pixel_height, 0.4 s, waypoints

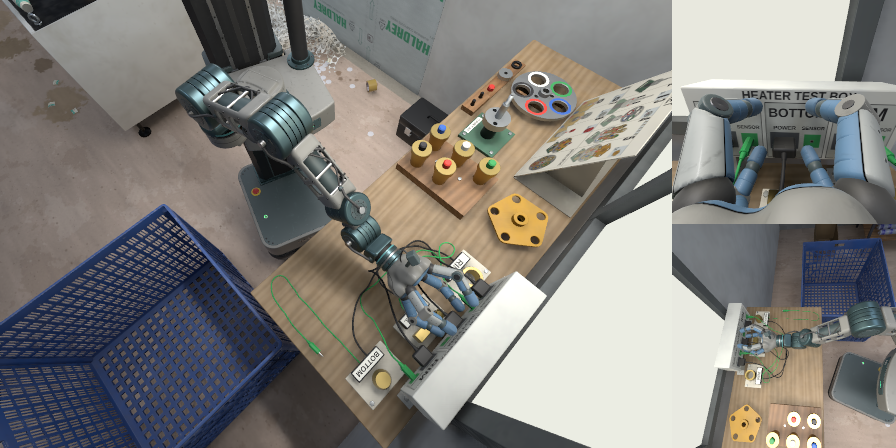R 229 669 74, 71 1 -70, -51 70 -50, 81, tips 0 -51 157, 51 0 158, 0 49 158, -49 0 157. Base. Camera 834, -2 92 39, 100 2 0

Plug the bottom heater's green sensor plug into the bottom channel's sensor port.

R433297178505499506474t500515500i485500500m500486500r514500500 B500500500
